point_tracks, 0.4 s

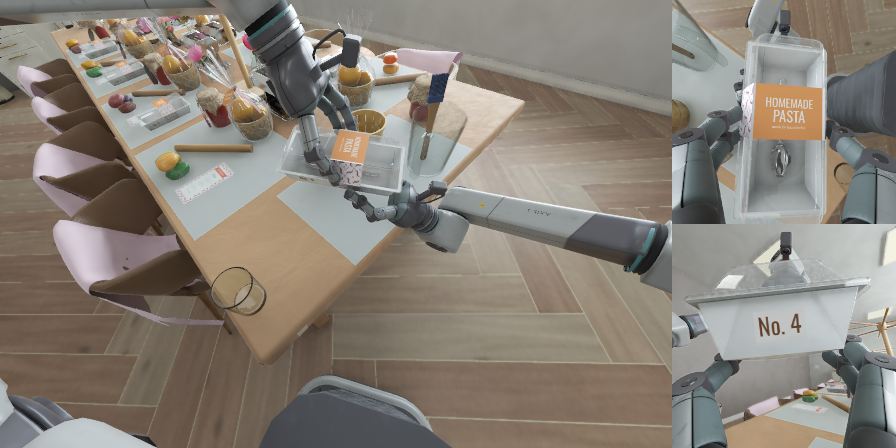R 38 -86 386, -81 -45 -39, 22 -83 51, 85, tips 0 -51 145, 12 51 147, -12 51 146. L 8 -113 358, 45 58 68, -23 81 -54, 84, tips 0 52 145, 12 -50 147, -12 -48 146. Camera 1211, -10 -55 -83
0: (405.4, 205.9, 0.432)
1: (351.9, 196.2, 0.359)
2: (362.3, 151.9, 0.412)
3: (0.000, -0.051, 0.145)
4: (0.012, 0.051, 0.147)
5: (-0.012, 0.051, 0.146)
10: (297.0, 74.8, 0.277)
11: (332.2, 174.8, 0.330)
12: (346.3, 132.8, 0.386)
13: (0.000, 0.052, 0.145)
14: (0.012, -0.050, 0.147)
15: (-0.012, -0.048, 0.146)

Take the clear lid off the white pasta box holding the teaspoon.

0: (406.6, 205.8, 0.431)
1: (353.4, 195.8, 0.358)
2: (363.5, 151.7, 0.410)
3: (0.000, -0.052, 0.145)
4: (0.012, 0.050, 0.147)
5: (-0.012, 0.049, 0.147)
10: (294.5, 74.8, 0.278)
11: (332.4, 170.9, 0.334)
12: (344.7, 134.9, 0.382)
13: (0.000, 0.033, 0.144)
14: (0.012, -0.036, 0.147)
15: (-0.012, -0.037, 0.146)
